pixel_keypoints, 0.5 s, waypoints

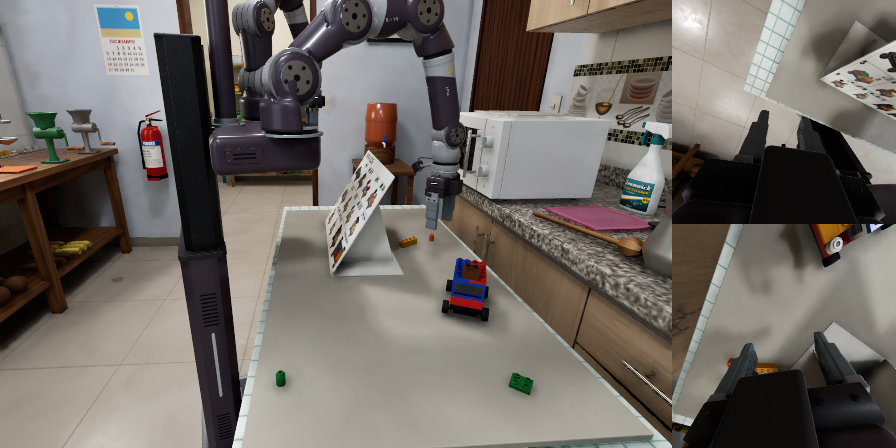R 275 -10 952, 0 94 34, -67 25 -70, 78. L -88 -353 1322, -1 94 34, 33 33 -89, 40. Base. Camera 1262, 1 -94 -34

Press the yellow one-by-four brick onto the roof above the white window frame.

R574444657583495640561505664 L475305501478357501473355501 B500500500
